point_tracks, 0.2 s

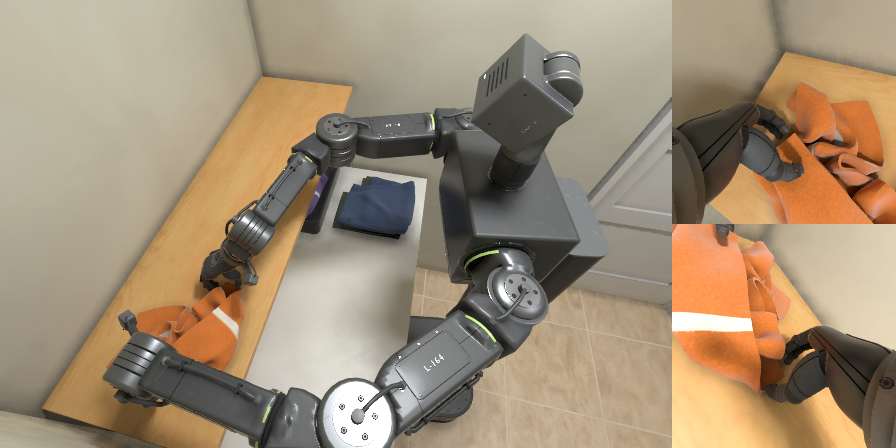R -250 138 784, 3 59 81, -100 8 -3, 37, tips 13 15 104, 20 64 105, 5 64 105, -8 34 56, -18 33 50. L -324 264 642, 10 9 99, 72 -69 -1, 44, tips 13 -11 104, 20 -68 105, 5 -68 105, -9 -34 56, -18 -33 50. Base. Camera 1134, -3 -59 -81
0: (208.1, 256.8, 0.688)
1: (237.6, 282.6, 0.785)
2: (212.6, 284.9, 0.784)
3: (0.013, 0.015, 0.104)
4: (0.020, 0.064, 0.105)
5: (0.005, 0.064, 0.105)
6: (-0.008, 0.034, 0.056)
7: (-0.018, 0.033, 0.050)
10: (114.4, 390.0, 0.523)
11: (173.8, 352.8, 0.642)
12: (149.1, 376.5, 0.643)
13: (0.013, -0.011, 0.104)
14: (0.020, -0.068, 0.105)
15: (0.005, -0.068, 0.105)
16: (-0.009, -0.034, 0.056)
17: (-0.018, -0.033, 0.050)
base: (0.000, 0.000, 0.000)

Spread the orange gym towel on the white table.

0: (209.1, 258.5, 0.692)
1: (238.3, 284.0, 0.790)
2: (213.4, 286.2, 0.788)
7: (-0.018, 0.033, 0.049)
10: (117.0, 390.6, 0.528)
11: (175.4, 353.6, 0.647)
12: (150.9, 377.1, 0.648)
15: (0.005, -0.067, 0.105)
